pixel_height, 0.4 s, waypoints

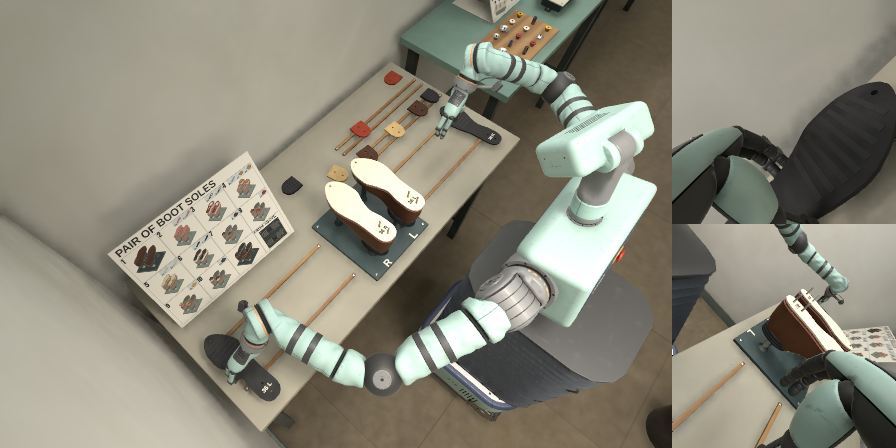R 326 962 841, 1 100 0, -65 0 -76, 66, tips 12 0 104, 18 79 106, 3 78 105. L -239 1106 191, 0 100 0, 62 0 79, 52, tips 12 -7 105, 17 -72 105, 3 -70 105. Base. Camera 1158, 0 88 47, 100 1 0

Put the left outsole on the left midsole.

R448126197500500500500t500499500i500500500m500500500 L234355160500502500485t501477497i500517498m500507499 B500500500
